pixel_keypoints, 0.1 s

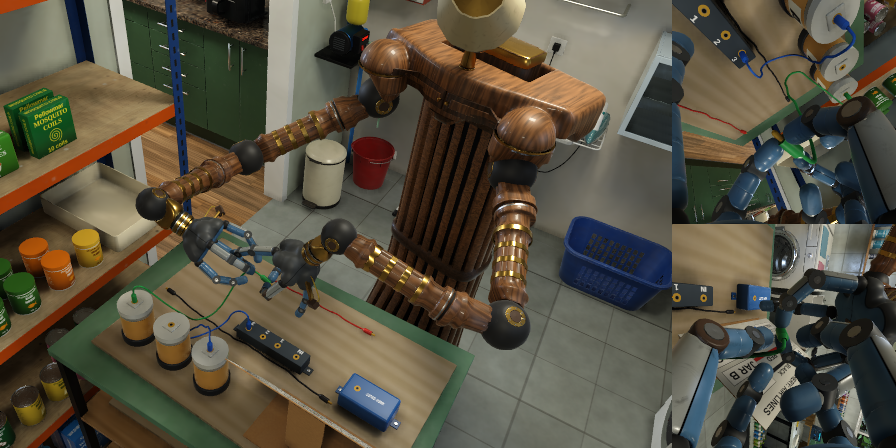R -221 111 1421, 81 57 13, 14 2 -99, 40, tips 0 -28 179, 31 0 179, 0 31 179, -31 0 179. L -176 153 1436, -65 44 62, -30 60 -74, 8, tips 0 13 162, 116 0 177, 0 -14 162, -116 0 177. Base. Camera 1364, 11 -76 -65

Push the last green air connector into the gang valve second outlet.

R382534503421572500422575506t500504498i495500498m500495498r505500498 L459560500430591502432584498t500493494i500500500m500512492r500500500 B500500500
